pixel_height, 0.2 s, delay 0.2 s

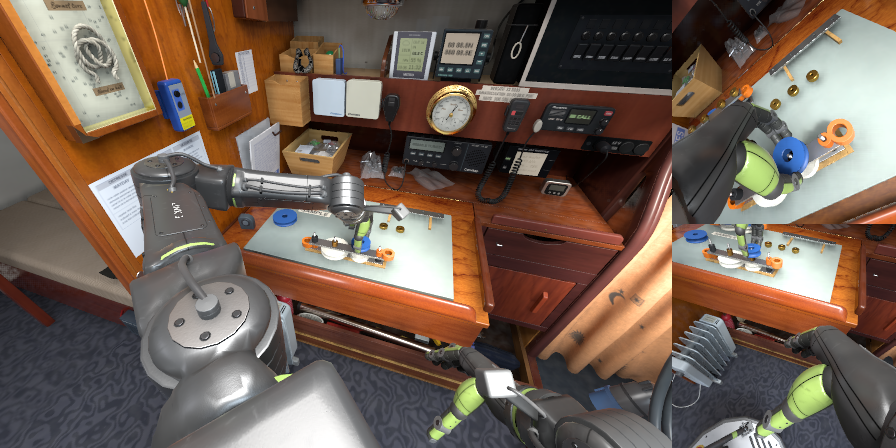R 155 467 165, -51 86 5, 29 12 95, 96, tips 15 -12 123, 21 106 124, 4 106 125, -13 107 122, -28 104 102. L 65 463 510, 0 100 0, -30 0 -95, 43, tips 15 -16 124, 24 -74 125, 6 -74 125, -10 -43 56, -22 -42 51. Base. Head 59 38. Camera 531, 0 62 78, 100 0 0

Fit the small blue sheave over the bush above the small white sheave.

R433390063 L360243058500500500485t501483497i499509498m500509498r499500500l500500500 B500500500
